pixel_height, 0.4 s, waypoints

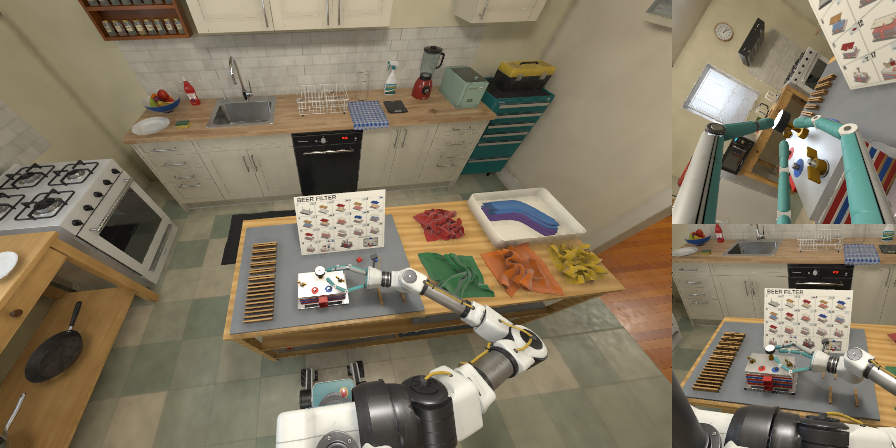R -29 828 386, -99 7 15, 7 100 0, 34, tips 0 -24 200, 20 12 199, -20 12 199. Base. Camera 1001, 0 80 61, 100 0 0

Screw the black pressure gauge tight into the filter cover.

R328268210502484495527t500486500i512507500m488506500 B500500500
